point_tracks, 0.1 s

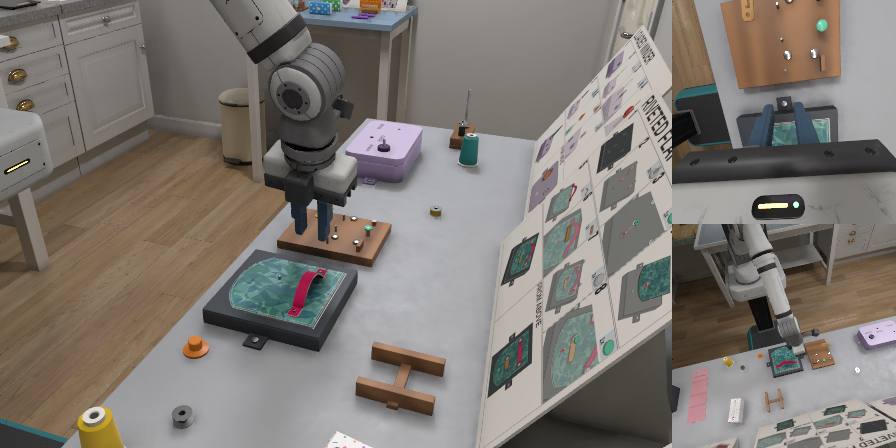R -32 5 810, 0 73 68, 92 26 -28, 24. Camera 472, 2 -87 -49
0: (309.0, 156.1, 0.728)
1: (297.3, 222.3, 0.816)
2: (326.0, 230.6, 0.804)

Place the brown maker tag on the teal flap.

0: (313.9, 137.2, 0.780)
1: (300.9, 205.2, 0.862)
2: (327.7, 213.0, 0.848)
